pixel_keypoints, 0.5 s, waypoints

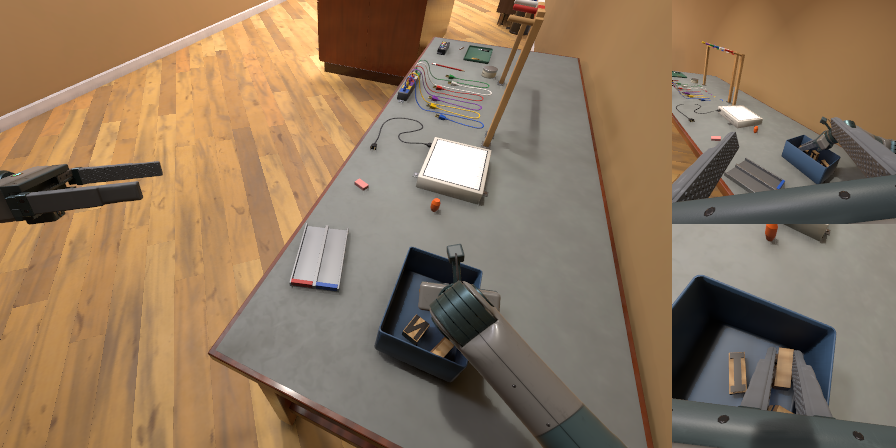R 260 147 689, 31 8 95, 94 8 -32, 22. L -296 -69 480, 96 -15 25, 29 37 -88, 126. Camera 648, 1 -67 -74

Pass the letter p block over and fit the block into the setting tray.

R637565371623560390633563400 L282453505369477550373436507
